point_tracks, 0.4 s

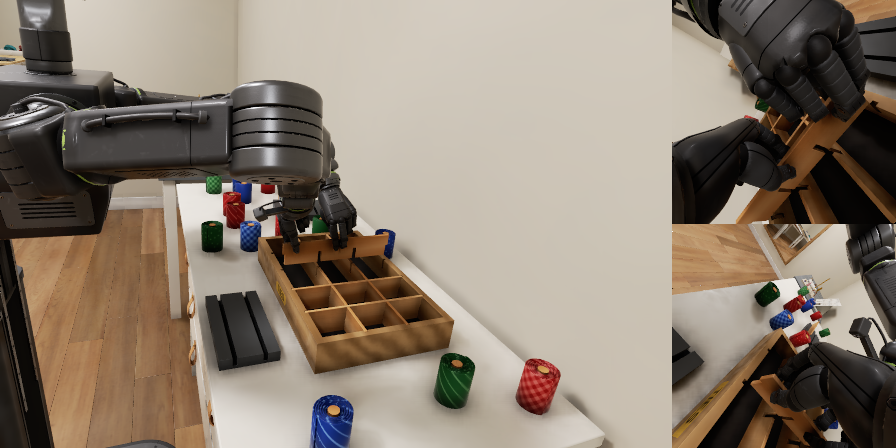R -84 44 895, 15 88 46, -38 -37 84, 4, tips 13 32 105, 20 48 106, 5 47 106, -9 34 55, -18 33 50. L 4 42 933, 16 88 44, -36 -37 86, 0, tips 12 -33 104, 20 -45 105, 6 -45 105, -9 -36 47, -18 -35 43. Base. Camera 488, 9 -93 -36
0: (281.2, 191.2, 0.840)
1: (295.4, 247.2, 0.885)
2: (291.8, 242.4, 0.905)
3: (0.013, 0.032, 0.105)
4: (0.020, 0.048, 0.106)
5: (0.005, 0.047, 0.106)
6: (-0.009, 0.034, 0.055)
7: (-0.018, 0.033, 0.050)
10: (327.4, 190.9, 0.880)
11: (335.1, 240.7, 0.942)
12: (338.5, 244.5, 0.924)
13: (0.012, -0.033, 0.104)
14: (0.020, -0.045, 0.105)
15: (0.006, -0.045, 0.105)
16: (-0.009, -0.036, 0.047)
17: (-0.018, -0.035, 0.043)
base: (0.000, 0.000, 0.000)

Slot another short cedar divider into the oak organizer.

0: (280.7, 194.8, 0.844)
1: (294.7, 250.1, 0.890)
2: (291.9, 246.0, 0.907)
3: (0.019, 0.072, 0.077)
4: (0.014, 0.024, 0.093)
5: (0.003, 0.027, 0.092)
6: (-0.009, 0.034, 0.052)
7: (-0.017, 0.034, 0.047)
10: (326.9, 194.6, 0.882)
11: (334.9, 244.0, 0.944)
12: (338.2, 248.0, 0.927)
13: (0.017, -0.070, 0.079)
14: (0.015, -0.025, 0.094)
15: (0.003, -0.024, 0.091)
